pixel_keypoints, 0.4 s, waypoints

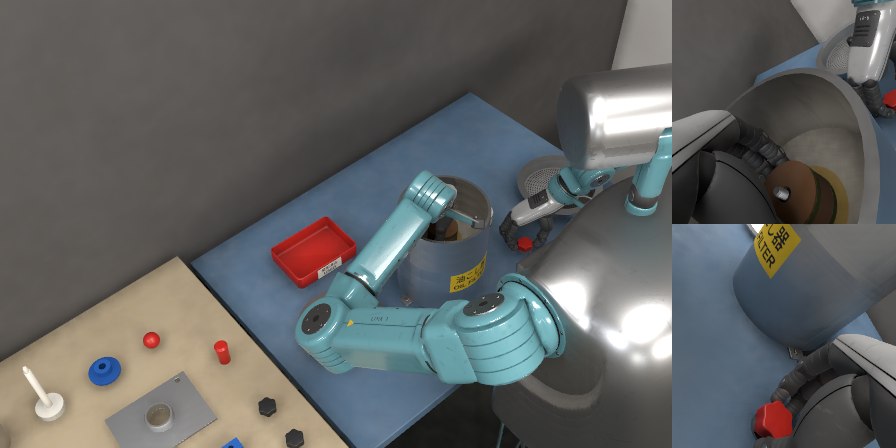R 392 39 1635, 7 67 74, -100 5 5, 30, tips 15 24 125, 21 70 125, 4 68 126. L 203 9 1509, 6 66 74, -22 74 -64, 54, tips 15 -11 125, 21 -80 126, 4 -80 125. Base. Camera 1283, -6 -67 -74

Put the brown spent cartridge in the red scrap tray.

R694467500708525499666528500t500481500i500519500m500520500 L607440500603522503606489497t500495500i500504500m500503500
